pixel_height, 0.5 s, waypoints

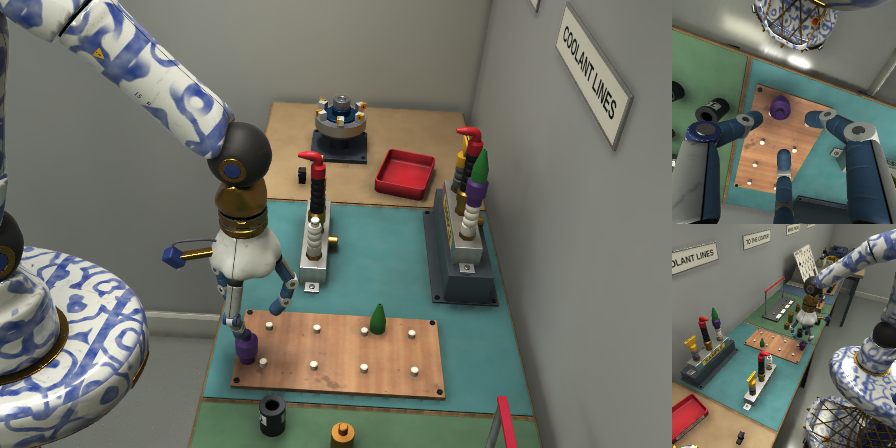R -91 662 666, 1 100 0, 24 -1 97, 55, tips 0 -36 146, 31 18 146, -31 18 146. Base. Camera 760, 3 61 80, 100 -4 0

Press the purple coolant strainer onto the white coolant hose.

R244323084499500500501t500500500i500501500m500500500 B500500500
